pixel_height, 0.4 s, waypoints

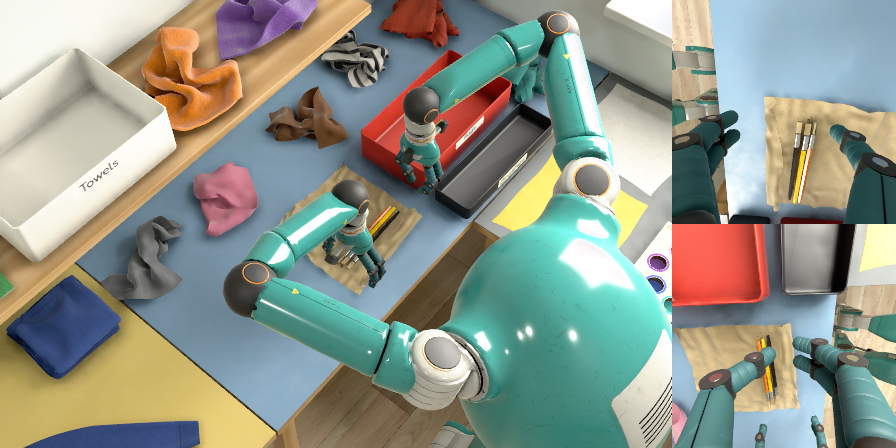R 120 1487 1142, 1 100 -1, 76 -2 -65, 18, tips 0 -18 145, 12 17 146, -12 17 146. L -23 1546 971, 0 100 1, -80 0 60, 101, tips 0 61 146, 12 -58 147, -12 -58 147. Base. Camera 1614, -3 82 57, 100 4 0

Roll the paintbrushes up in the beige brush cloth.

R416184116500500500501t500498500i500499500m500499500 L352264066500500500473t500489500i500520500m500518500
